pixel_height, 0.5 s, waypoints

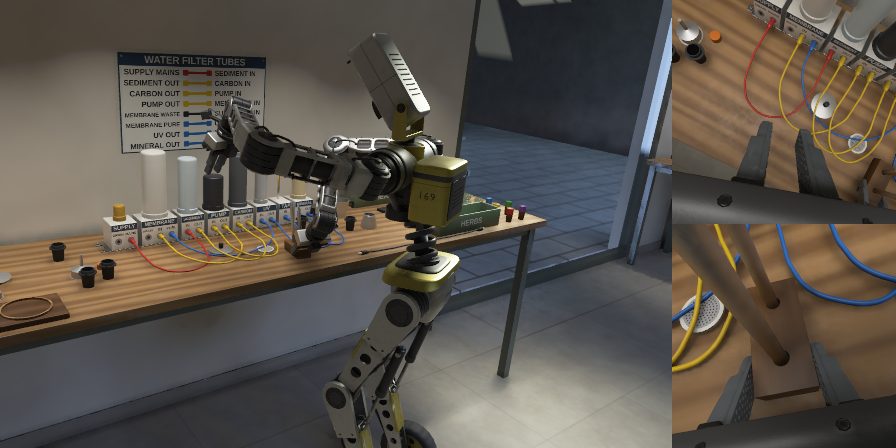R -66 703 1838, -34 70 63, 88 0 48, 50. L -326 402 1659, -38 87 30, 62 0 78, 24. Base. Camera 727, 2 31 95, 100 -7 0

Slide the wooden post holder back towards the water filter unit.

R293244022499500499494 L212168325501500499500 B500500500
